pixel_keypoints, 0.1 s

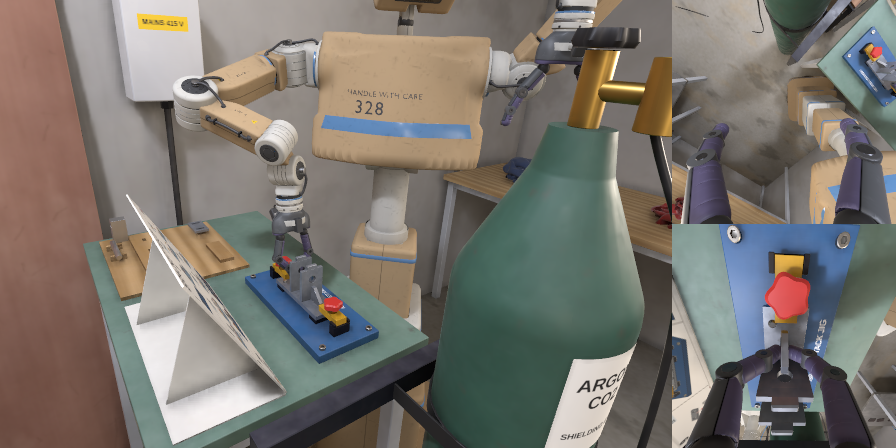R -96 108 974, 5 96 29, 82 -20 53, 1, tips 0 -9 145, 0 9 146. L 388 -187 756, -4 92 39, -98 -11 15, 126, tips 0 75 146, 0 -74 147. Base. Camera 560, 4 -92 -39

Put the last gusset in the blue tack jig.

R453496496457570501461568497t500525484i500461472 B500500500
